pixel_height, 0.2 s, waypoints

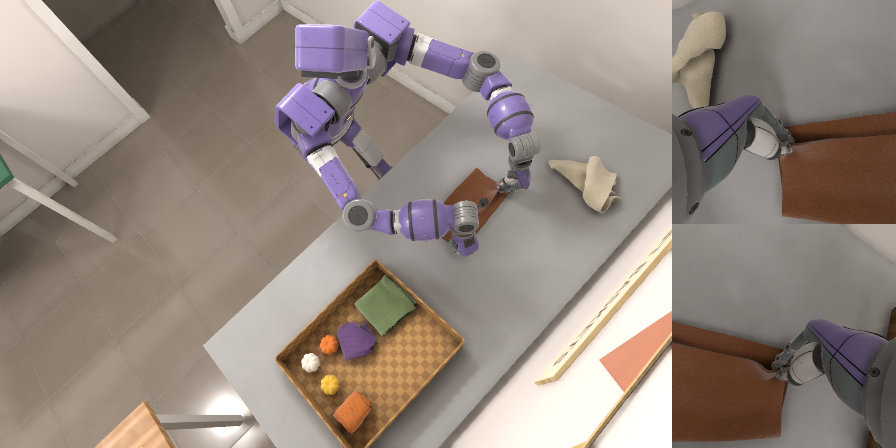R 152 1281 522, -28 82 50, 40 57 -72, 0, tips 14 41 124, 26 49 125, 3 51 126, -13 47 122. L 311 1281 692, -54 82 17, -78 -57 25, 0, tips 16 -43 124, 23 -54 127, 3 -49 126, -13 -47 122. Base. Camera 1311, -17 89 42, 98 19 0

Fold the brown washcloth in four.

R460239034494500498500t504519492i494489495m501494497r500501500 L504186035499500494500t501482492i497514494m501506496r500499500 B500500500
